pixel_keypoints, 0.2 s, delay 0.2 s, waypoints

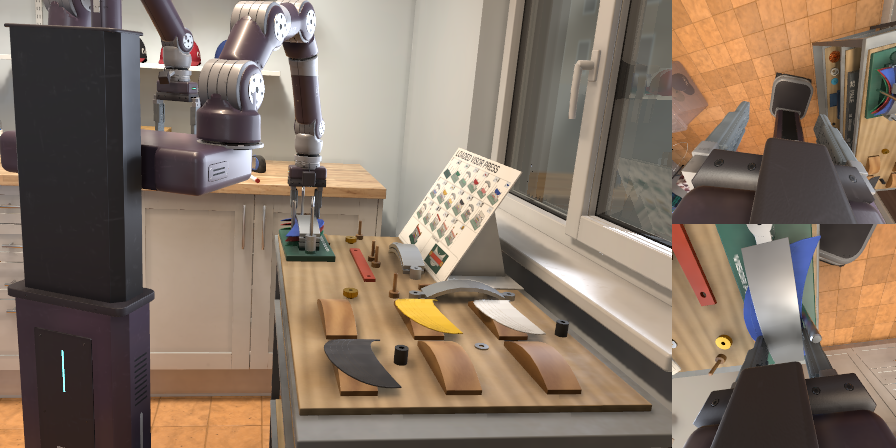R -80 -29 1606, -6 97 23, -98 -2 -17, 50. L -415 -248 1608, -6 97 24, 95 13 -27, 94. Base. Camera 455, 6 -97 -24

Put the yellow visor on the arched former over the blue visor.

R472398496490468497449467494 L342287500 B500501500
